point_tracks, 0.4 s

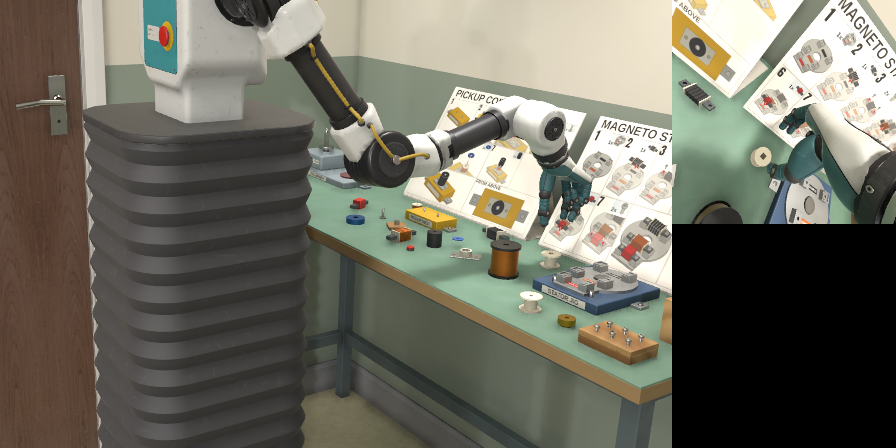R 428 -14 1724, -4 96 29, 76 -16 63, 58, tips 15 10 124, 24 83 126, 6 84 125, -10 40 66, -22 39 60. Base. Camera 569, 3 -96 -29
0: (562.4, 155.4, 1.689)
1: (543.3, 219.1, 1.699)
2: (567.4, 212.7, 1.749)
3: (0.015, 0.010, 0.124)
4: (0.024, 0.083, 0.126)
5: (0.006, 0.084, 0.125)
6: (-0.010, 0.040, 0.066)
7: (-0.022, 0.039, 0.060)
base: (0.000, 0.000, 0.000)

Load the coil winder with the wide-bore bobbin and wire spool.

0: (561.7, 161.3, 1.688)
1: (542.6, 225.0, 1.698)
2: (566.8, 218.4, 1.748)
4: (0.024, 0.084, 0.126)
5: (0.007, 0.083, 0.125)
7: (-0.021, 0.040, 0.060)
